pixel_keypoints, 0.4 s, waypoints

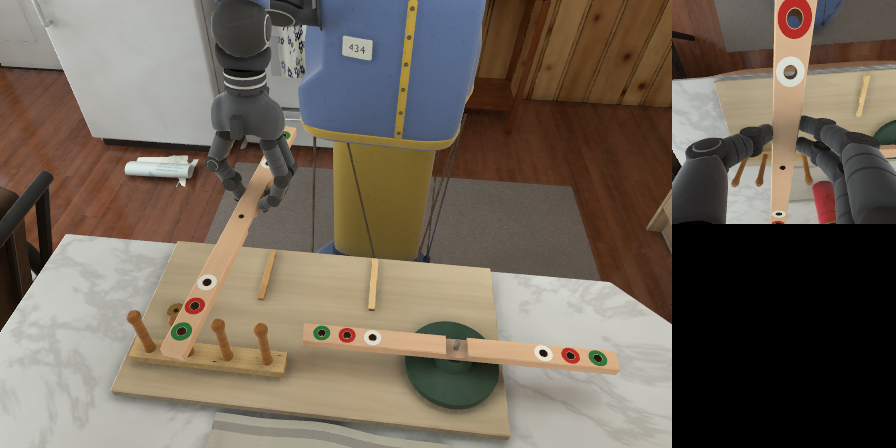R -136 -52 818, -4 79 61, 97 18 -17, 26, tips 0 -23 175, 15 25 177, -15 25 177. Base. Camera 764, 0 -69 -72

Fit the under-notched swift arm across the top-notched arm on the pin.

R503392444491493444510497448t500522490i500481493m500480493 B500500500
